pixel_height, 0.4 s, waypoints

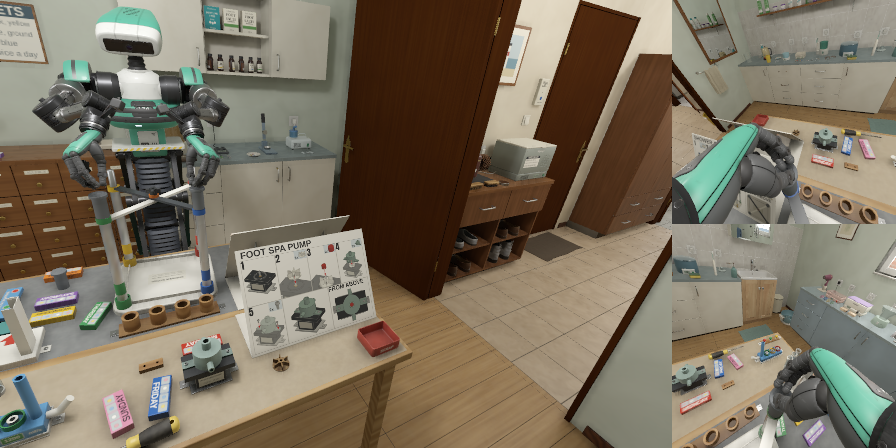R -593 343 840, 36 92 -17, -41 -1 -91, 5, tips 15 37 124, 24 57 125, 6 57 125, -10 41 66, -21 39 59. L -379 356 933, -17 90 -41, -92 1 39, 5, tips 15 -37 124, 24 -57 125, 6 -56 125, -10 -40 66, -21 -39 59. Base. Camera 772, 4 44 90, 100 -8 0

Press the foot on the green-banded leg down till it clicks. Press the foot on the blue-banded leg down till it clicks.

R097181429500500500501t500500500i500500500m500500499r500500500l500500500 L195190389503506499501t500500500i500500499m500498501r500500500l500500500 B500500500
